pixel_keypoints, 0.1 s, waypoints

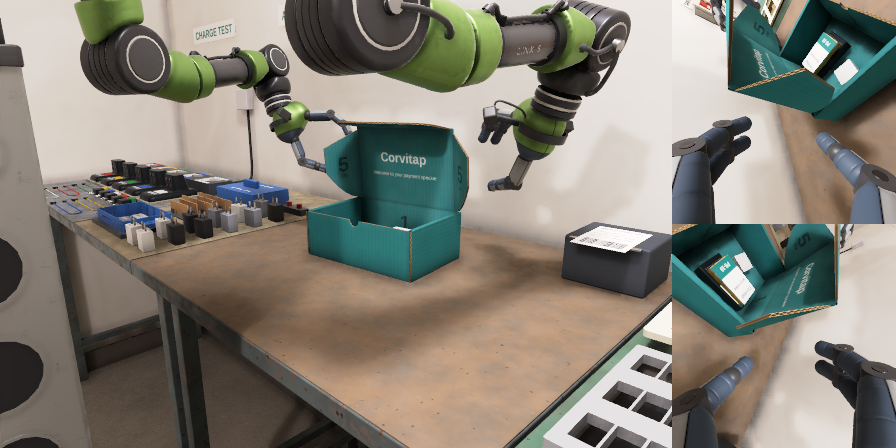R 257 -105 789, -24 28 93, 2 -95 30, 67, tips 0 -43 145, 12 41 146, -12 41 146. L -1 -157 1021, 83 55 -12, -53 84 14, 71, tips 0 44 146, 12 -43 147, -12 -44 147. Base. Camera 299, -3 -97 -26

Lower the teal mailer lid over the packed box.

R671348544631439531635370540t500500500i500501500m500500500 L461342475497411472517371492t500494500i500505500m500505500 B500500500
